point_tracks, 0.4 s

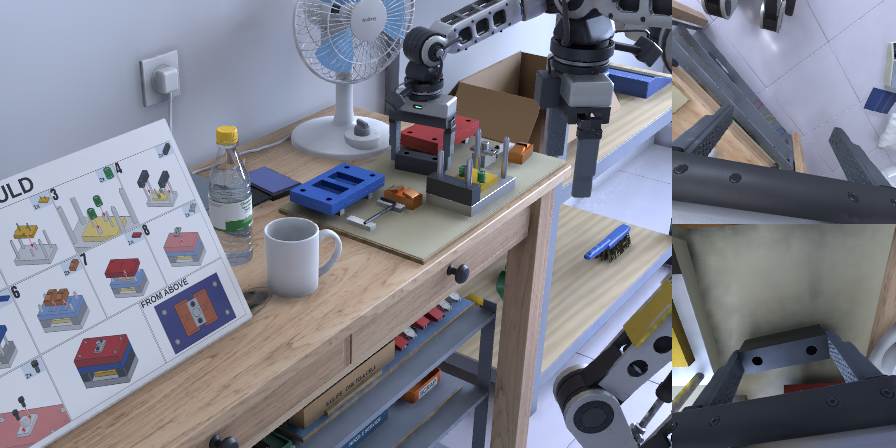R 155 -121 1813, 0 89 45, -88 -21 41, 90. L 274 -69 1171, 0 89 46, 5 45 -89, 110. Base. Camera 754, 0 -89 -46
0: (422.3, 94.4, 1.758)
1: (447.6, 162.4, 1.790)
2: (392.3, 151.3, 1.836)
10: (578.6, 66.5, 1.117)
11: (582.1, 187.5, 1.114)
12: (553.5, 143.2, 1.229)
base: (0.000, 0.000, 0.000)

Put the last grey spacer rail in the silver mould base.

0: (423.0, 78.2, 1.744)
1: (445.9, 146.5, 1.778)
2: (395.2, 136.6, 1.819)
